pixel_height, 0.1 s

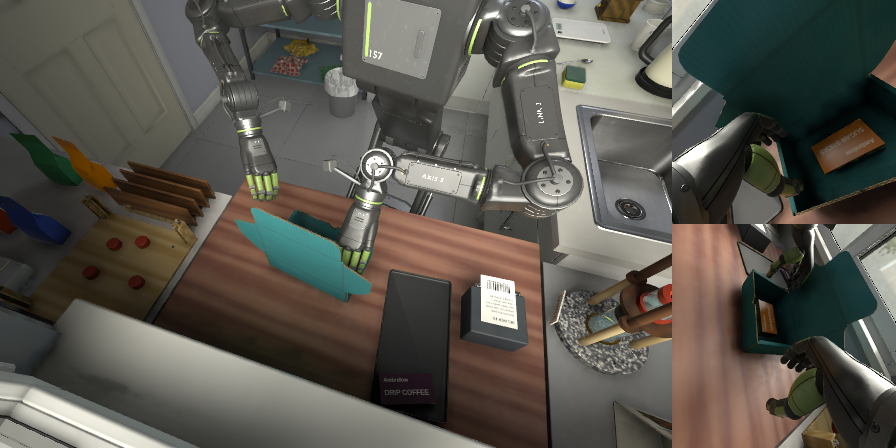R -191 636 546, -15 98 -9, 46 -1 -89, 58, tips 15 10 125, 21 83 125, 4 83 125, -12 84 122, -28 86 110. L 24 653 359, -1 100 0, 41 0 91, 70, tips 16 -4 125, 21 -90 126, 4 -89 126, -13 -89 122, -28 -91 108. Base. Camera 770, -1 83 55, 100 1 0

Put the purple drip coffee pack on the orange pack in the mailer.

R265185133500500500501t501500500i500500500m500500500r500500500l500500500 L369259117500495500501t500500500i500500500m500500500r500500500l500500500 B500500500
